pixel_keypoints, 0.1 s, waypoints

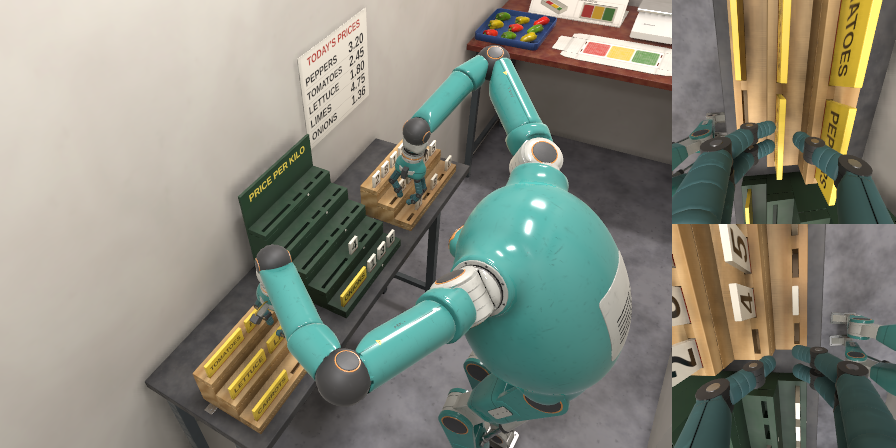R 204 -83 1636, -3 68 73, 85 41 -34, 17, tips 0 -18 145, 12 17 146, -12 17 147. L -140 233 1306, -6 67 74, -84 -43 33, 18, tips 0 18 146, 12 -17 147, -12 -17 147. Base. Camera 1191, -7 -73 -68

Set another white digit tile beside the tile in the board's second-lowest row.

R584403524575445522583451524t500501500i500500500m500499500 L438602499432640500447654498t500500500i500500500m500500500 B499500500
